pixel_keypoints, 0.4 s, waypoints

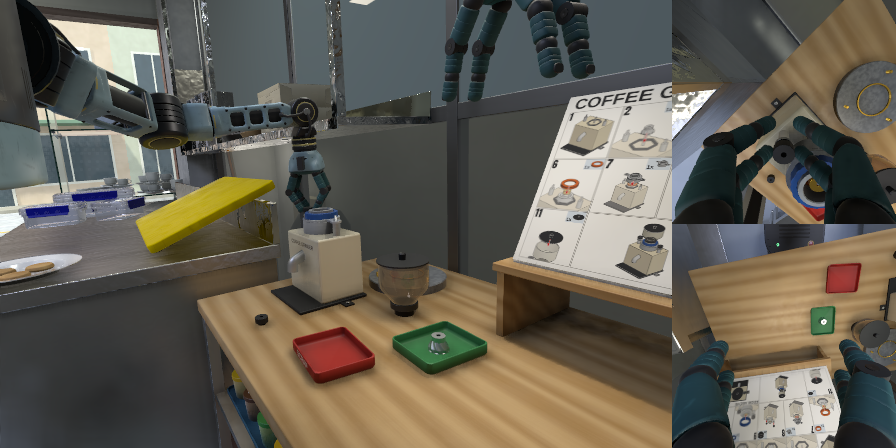R 171 -147 379, 6 98 18, -36 -15 92, 112, tips 19 -66 131, 19 66 131, -19 66 131, -19 -66 131. L -64 -49 945, 8 96 26, 97 -2 -24, 17, tips 19 17 131, 19 -16 131, -19 -19 132, -19 19 132. Base. Camera 324, -6 -98 -18

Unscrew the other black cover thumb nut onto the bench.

R671111501728256500625299500 L466397498474468516460472476t500500500i500499501m500505498r500493498 B500500500
